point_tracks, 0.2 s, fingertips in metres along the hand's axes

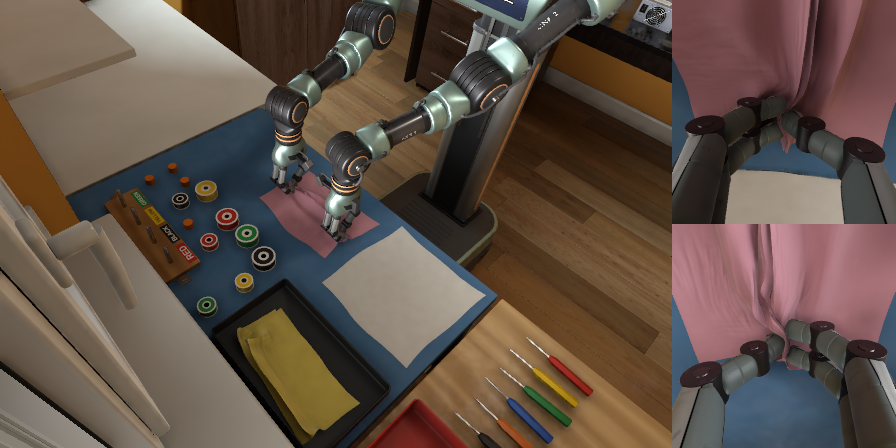R -112 -98 1136, -4 65 76, -73 50 -47, 0, tips 0 -8 143, 12 9 145, -12 8 145. L 11 16 1052, -6 64 77, 73 -50 47, 0, tips 0 6 143, 12 -6 145, -12 -7 145. Base. Camera 837, 5 -63 -77
0: (288.4, 146.8, 1.045)
1: (293.5, 182.1, 1.141)
2: (287.4, 185.8, 1.131)
3 thumb: (0.000, -0.008, 0.143)
4 index: (0.012, 0.009, 0.145)
5 middle: (-0.012, 0.008, 0.145)
10: (343.4, 194.5, 0.960)
11: (342.9, 227.6, 1.057)
12: (336.7, 231.9, 1.048)
13 thumb: (0.000, 0.006, 0.143)
14 index: (0.012, -0.006, 0.145)
15 middle: (-0.012, -0.007, 0.145)
base: (0.000, 0.000, 0.000)

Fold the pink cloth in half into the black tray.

0: (288.3, 145.3, 1.040)
1: (293.4, 180.6, 1.136)
2: (287.2, 184.3, 1.127)
3 thumb: (0.000, 0.016, 0.128)
4 index: (0.012, -0.012, 0.135)
5 middle: (-0.012, -0.011, 0.135)
10: (343.3, 193.0, 0.955)
11: (342.9, 226.4, 1.052)
12: (336.6, 230.8, 1.043)
13 thumb: (0.000, -0.018, 0.128)
14 index: (0.012, 0.014, 0.134)
15 middle: (-0.012, 0.012, 0.135)
